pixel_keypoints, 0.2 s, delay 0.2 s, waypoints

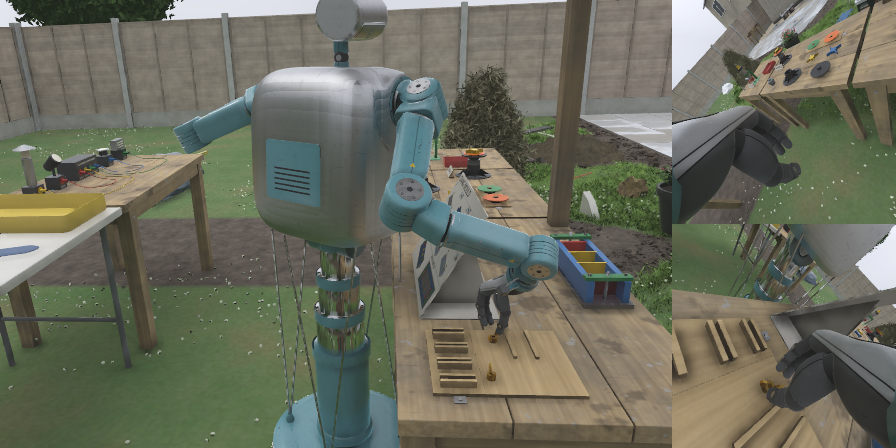R 346 221 1200, 4 95 32, -38 -29 88, 27, tips 15 26 124, 21 68 125, 4 68 125. L -183 -256 1960, 3 95 32, -63 27 -73, 24, tips 15 -27 124, 21 -66 125, 4 -66 125. Base. Camera 655, -4 -95 -32

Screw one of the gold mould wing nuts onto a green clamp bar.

R658587505661666508649654503t500500500i500499500m500501500 L447343500443394498454391502t500500500i500500500m500500500 B500500500
